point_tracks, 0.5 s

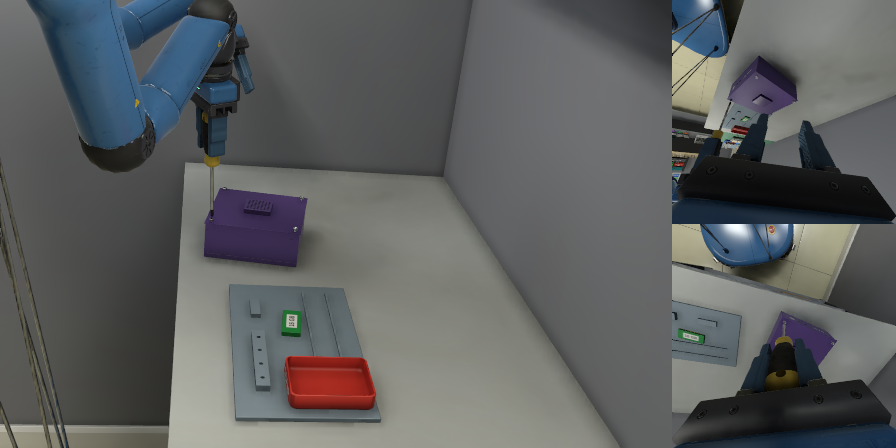R -215 -137 1544, -7 87 49, -54 -45 71, 31. L -198 -269 1783, 33 94 -7, 82 -25 52, 44. Base. Camera 735, 11 -91 -40
0: (210.7, 77.3, 1.485)
1: (216.8, 149.3, 1.525)
2: (203.7, 137.8, 1.562)
10: (216.0, 31.5, 1.791)
11: (249.3, 84.8, 1.799)
12: (221.0, 90.2, 1.766)
base: (0.000, 0.000, 0.000)

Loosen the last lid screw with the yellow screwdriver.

0: (210.6, 76.8, 1.489)
1: (206.4, 144.7, 1.540)
2: (213.6, 141.0, 1.555)
10: (215.9, 31.4, 1.791)
11: (249.2, 84.8, 1.799)
12: (220.9, 90.2, 1.766)
